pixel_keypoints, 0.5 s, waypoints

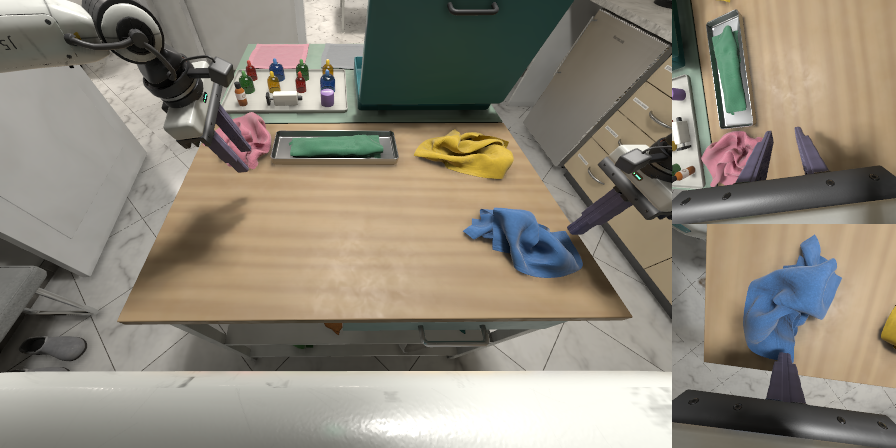R 515 8 530, 0 57 82, -1 -82 57, 0. L -198 -142 527, 17 33 93, 1 94 -34, 40. Base. Head 0 55. Camera 1309, 0 -57 -82

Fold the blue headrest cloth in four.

R782467549738534523725504557 L369336500 B500500500
